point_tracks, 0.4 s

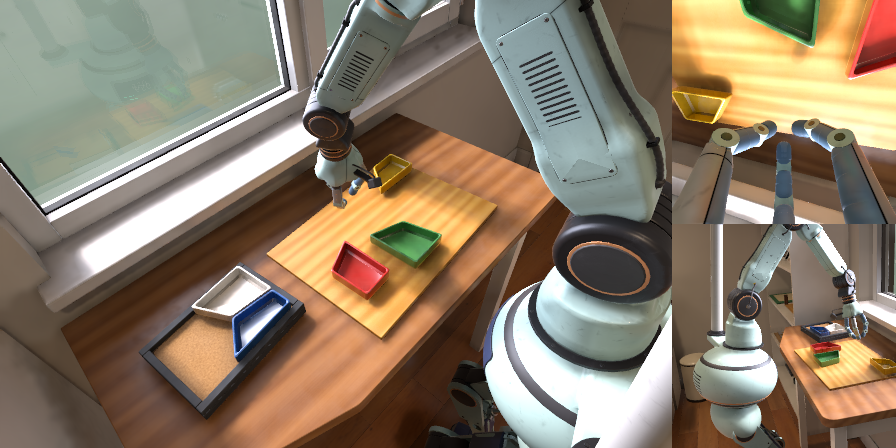R 18 -67 888, 12 48 87, -93 35 -7, 21, tips 0 -18 147, 16 9 147, -16 9 147. Base. Camera 1505, -8 -70 -71
0: (336.8, 158.3, 0.783)
1: (352.0, 189.0, 0.889)
2: (334.4, 195.5, 0.886)
3: (0.000, -0.018, 0.147)
4: (0.016, 0.009, 0.147)
5: (-0.016, 0.009, 0.147)
base: (0.000, 0.000, 0.000)

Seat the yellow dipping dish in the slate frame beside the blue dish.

0: (354.6, 147.6, 0.807)
1: (367.4, 171.7, 0.919)
2: (358.2, 185.9, 0.908)
5: (-0.017, 0.009, 0.148)
